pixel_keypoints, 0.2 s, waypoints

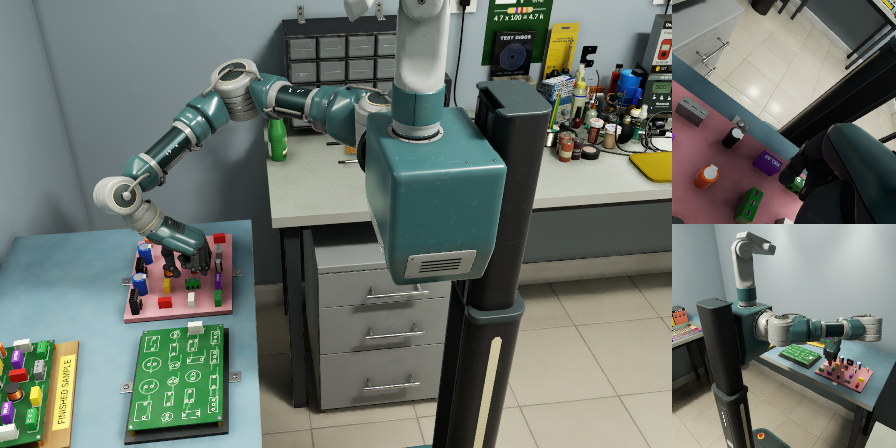R -293 94 1337, 1 83 56, 99 -8 10, 24, tips 15 20 125, 15 74 126, 7 44 74, -10 41 66, -21 39 60. Base. Camera 885, 0 -83 -56

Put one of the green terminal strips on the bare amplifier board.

R348493508343567507367565508t500500500i500499500m500500500r500500499l499500499 B500500500
